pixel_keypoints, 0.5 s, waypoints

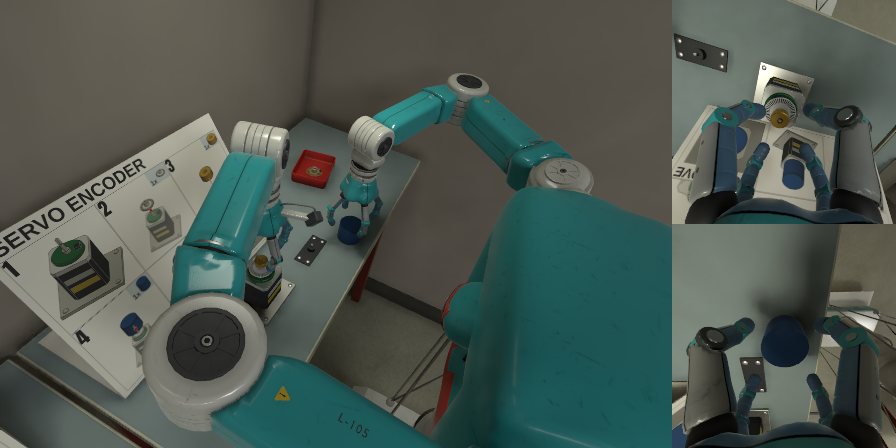R 39 -13 862, -14 72 68, 33 68 -65, 85, tips 0 -49 123, 49 0 123, 0 49 123, -49 0 123. L -135 49 651, -15 71 69, 59 62 -51, 56, tips 0 36 123, 35 0 123, 0 -34 123, -35 0 123. Base. Camera 644, 14 -71 -69

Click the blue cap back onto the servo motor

R523447527506481526522529524t500500500i500500500m500500500r499500500 L386515313407623338377571340t500501500i503500500m500498500r497500500 B501500500
